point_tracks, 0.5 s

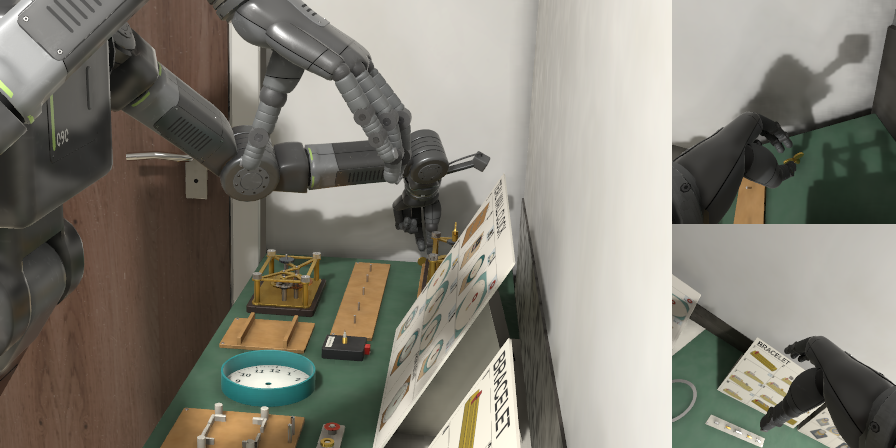R -11 -52 837, -2 96 29, 99 6 -13, 96, tips 15 -12 123, 21 106 124, 4 106 125, -13 107 122, -28 104 102. L 169 41 1888, 10 95 29, 14 28 -95, 20, tips 15 -29 124, 24 -64 125, 6 -65 125, -10 -40 66, -21 -39 60. Base. Camera 621, 2 -96 -28
0: (324.3, 8.6, 0.803)
1: (251.4, 154.9, 0.844)
2: (392.4, 162.5, 0.830)
3: (0.015, -0.012, 0.123)
4: (0.021, 0.106, 0.124)
5: (0.004, 0.106, 0.125)
6: (-0.013, 0.107, 0.122)
7: (-0.028, 0.104, 0.102)
10: (422.3, 182.3, 1.853)
11: (429.9, 248.5, 1.869)
12: (424.9, 242.0, 1.907)
13: (0.015, -0.029, 0.124)
14: (0.024, -0.064, 0.125)
15: (0.006, -0.065, 0.125)
16: (-0.010, -0.040, 0.066)
17: (-0.021, -0.039, 0.060)
base: (0.000, 0.000, 0.000)

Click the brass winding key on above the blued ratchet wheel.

0: (324.0, 8.5, 0.803)
1: (251.3, 155.0, 0.844)
2: (392.3, 162.4, 0.829)
10: (422.2, 193.0, 1.858)
11: (429.9, 258.9, 1.874)
12: (424.9, 252.1, 1.913)
16: (-0.010, -0.040, 0.067)
